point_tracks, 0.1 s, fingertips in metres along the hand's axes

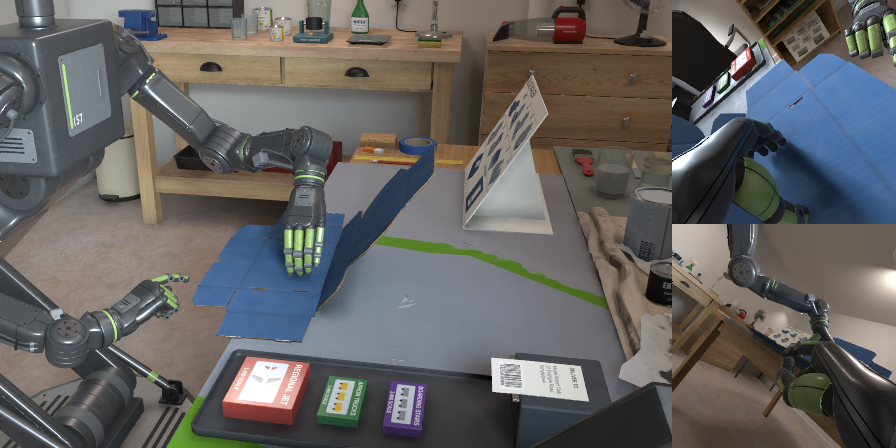R -304 164 1339, 54 34 77, 42 -90 11, 0, tips 33 78 95, 29 110 121, 5 41 64, -10 37 59, -22 37 54. L -73 65 1374, 1 92 38, 12 -38 92, 80, tips 15 0 124, 21 -94 126, 4 -95 126, -12 -95 121, -28 -96 107. Base. Camera 1324, 0 -92 -38
0: (124.8, 293.0, 1.247)
1: (171.4, 315.0, 1.338)
2: (176.1, 305.3, 1.340)
3 thumb: (0.033, 0.078, 0.095)
4 index: (0.029, 0.110, 0.121)
5 middle: (0.005, 0.041, 0.064)
6 ring: (-0.010, 0.037, 0.059)
7 little: (-0.022, 0.037, 0.054)
10: (295.3, 198.6, 1.328)
11: (301.4, 246.2, 1.419)
12: (292.6, 268.1, 1.328)
13 thumb: (0.015, 0.000, 0.124)
14 index: (0.021, -0.094, 0.126)
15 middle: (0.004, -0.095, 0.126)
16 ring: (-0.012, -0.095, 0.121)
17 little: (-0.028, -0.096, 0.107)
base: (0.000, 0.000, 0.000)

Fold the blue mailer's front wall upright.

0: (139.1, 292.8, 1.270)
1: (184.0, 314.4, 1.361)
2: (188.6, 304.9, 1.363)
3 thumb: (0.033, 0.078, 0.094)
4 index: (0.029, 0.109, 0.121)
6 ring: (-0.010, 0.038, 0.060)
7 little: (-0.021, 0.038, 0.055)
10: (296.6, 201.3, 1.329)
11: (302.3, 247.7, 1.422)
12: (293.9, 270.6, 1.332)
14 index: (0.021, -0.095, 0.125)
15 middle: (0.002, -0.095, 0.126)
16 ring: (-0.012, -0.094, 0.121)
